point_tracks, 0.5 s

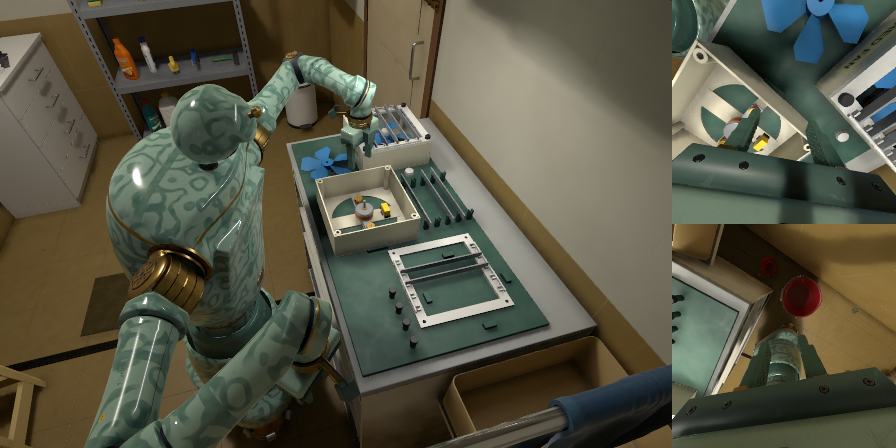R -37 275 654, 4 69 73, -53 63 -56, 38. L 72 -196 1138, 5 69 72, 69 -55 47, 63. Base. Camera 1659, -4 -68 -73
0: (306.6, 351.9, 0.567)
1: (322.6, 368.1, 0.670)
2: (303.9, 397.3, 0.638)
10: (358.9, 122.5, 1.051)
11: (368.1, 151.3, 1.158)
12: (349.7, 164.2, 1.118)
base: (0.000, 0.000, 0.000)

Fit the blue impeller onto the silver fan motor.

0: (306.9, 352.0, 0.567)
1: (322.8, 368.2, 0.671)
2: (304.0, 397.4, 0.638)
10: (340.2, 123.2, 1.147)
11: (345.4, 148.0, 1.261)
12: (336.8, 163.0, 1.209)
